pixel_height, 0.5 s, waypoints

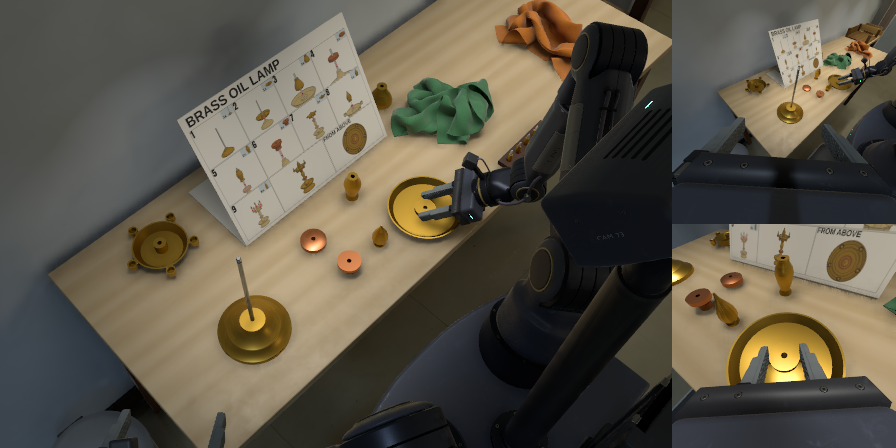R 192 1180 824, -79 59 14, 17 0 98, 43. L -205 862 267, 3 54 84, 100 0 -3, 110. Base. Camera 1199, 0 84 55, 100 0 0

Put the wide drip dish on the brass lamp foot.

R429195069500498500490 L171422337500500500500 B500500500
